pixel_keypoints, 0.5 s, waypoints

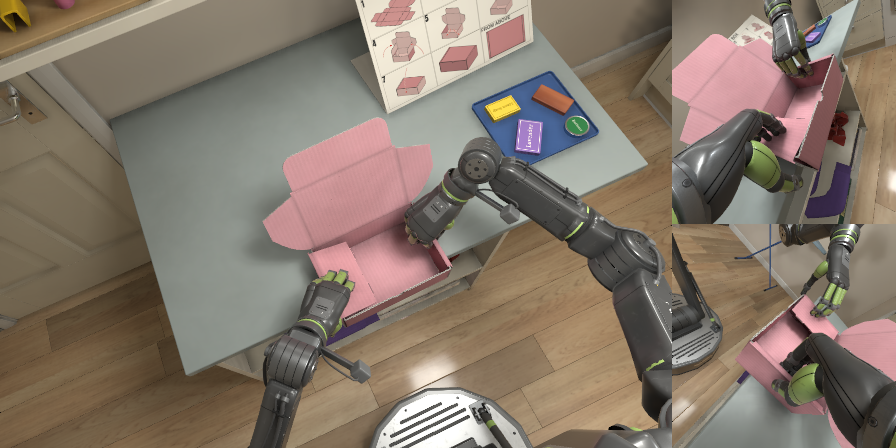R 189 35 1004, 8 37 93, -79 59 -17, 3, tips 17 32 124, 21 51 126, 3 48 123, -12 45 120, -27 49 109. L 8 162 949, 13 24 96, -33 93 -18, 74, tips 15 -3 124, 21 -90 126, 5 -94 125, -13 -91 122, -27 -93 108. Base. Camera 1867, -9 -38 -92

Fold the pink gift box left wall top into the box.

R597494513594524511589531512t505541478i497473486m501493496r501497498l500499500 L495620523495660520510597520t500499500i500500500m500507500r500500500l500500500 B500500500
